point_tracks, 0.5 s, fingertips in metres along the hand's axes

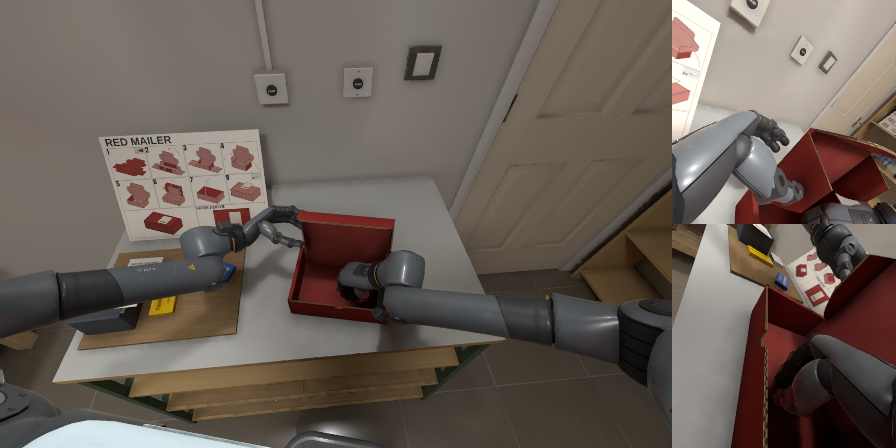R 41 184 759, 1 65 76, -83 -43 37, 7, tips 16 34 122, 24 56 124, 6 59 124, -14 60 121. L -86 15 717, 93 30 19, -11 76 -64, 57, tips 16 -9 124, 27 -82 125, 6 -83 125, -16 -83 121. Base. Head 9 50. Camera 1516, 0 -65 -76
0: (352.6, 270.4, 0.667)
1: (355.3, 297.7, 0.754)
2: (346.5, 292.3, 0.764)
3 thumb: (0.016, 0.034, 0.122)
4 index: (0.024, 0.056, 0.124)
5 middle: (0.006, 0.059, 0.124)
6 ring: (-0.014, 0.060, 0.121)
10: (250.2, 214.2, 0.693)
11: (296.4, 242.0, 0.692)
12: (302.3, 217.4, 0.741)
13 thumb: (0.016, -0.009, 0.124)
14 index: (0.027, -0.082, 0.125)
15 middle: (0.006, -0.083, 0.125)
16 ring: (-0.016, -0.083, 0.121)
base: (0.000, 0.000, 0.000)
head: (0.149, 0.871)

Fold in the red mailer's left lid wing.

0: (353.4, 274.4, 0.679)
1: (355.6, 300.9, 0.766)
2: (347.3, 295.7, 0.775)
3 thumb: (0.017, 0.037, 0.122)
4 index: (0.024, 0.058, 0.124)
5 middle: (0.006, 0.059, 0.125)
10: (258.8, 211.0, 0.694)
11: (305.3, 236.9, 0.696)
12: (309.9, 215.8, 0.739)
13 thumb: (0.016, -0.014, 0.124)
14 index: (0.026, -0.078, 0.125)
15 middle: (0.006, -0.078, 0.125)
16 ring: (-0.015, -0.074, 0.121)
head: (0.147, 0.871)
